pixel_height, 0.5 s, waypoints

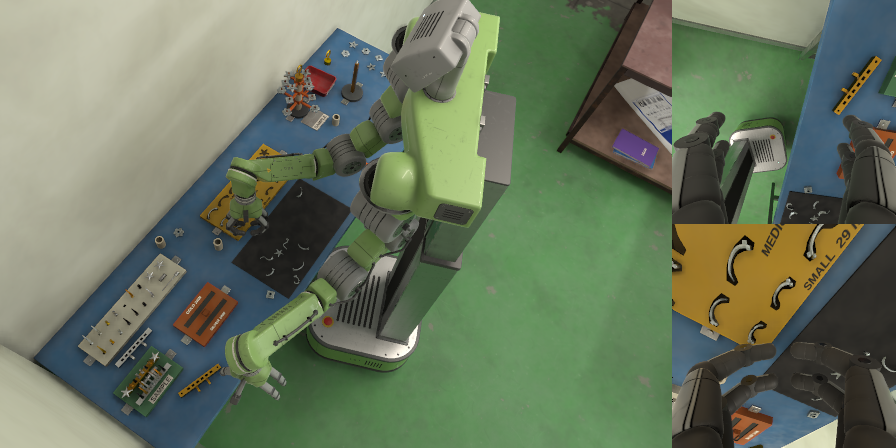R -143 1467 743, 0 98 -19, 100 1 8, 14, tips 18 -15 131, 18 15 131, -18 15 131, -18 -15 130. L -90 1377 283, 0 100 0, -93 0 38, 126, tips 18 74 147, 18 -74 147, -18 -74 147, -18 74 147. Base. Camera 1505, 8 88 47, 100 -9 0

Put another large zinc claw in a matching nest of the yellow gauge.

R291241035500415499500t500500500i500500500m500500500r500500500 L252376129 B500500500
